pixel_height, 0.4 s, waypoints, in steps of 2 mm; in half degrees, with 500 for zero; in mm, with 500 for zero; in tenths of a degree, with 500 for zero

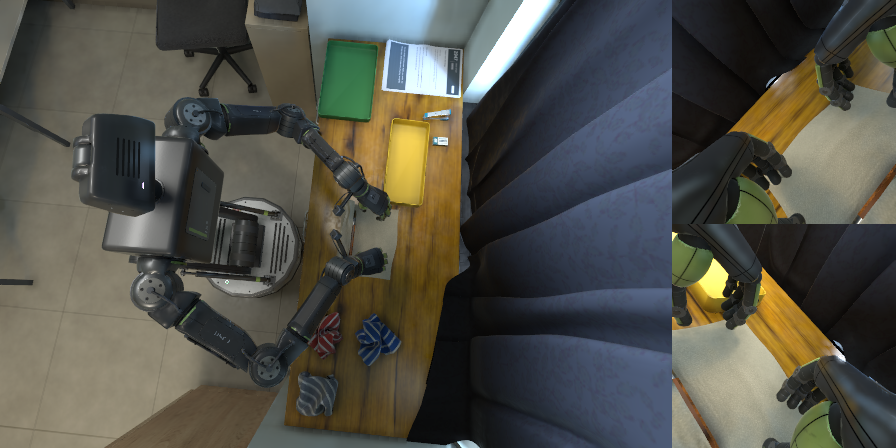R 102 1111 110, -1 100 6, 96 -1 29, 40, tips 14 19 124, 21 74 125, 4 74 125, -13 74 122, -28 76 110. L 118 1107 260, 0 100 -5, -91 2 42, 39, tips 15 -20 124, 21 -74 125, 4 -74 125, -13 -74 122, -27 -77 109. Base. Camera 1922, 0 98 20, 100 0 0

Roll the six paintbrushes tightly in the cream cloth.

R367256406500500500501t500500500i500500500m500499500r500499500l500500500 L371212408500500500501t500500500i500501500m500501500r500501500l500500500 B500500500
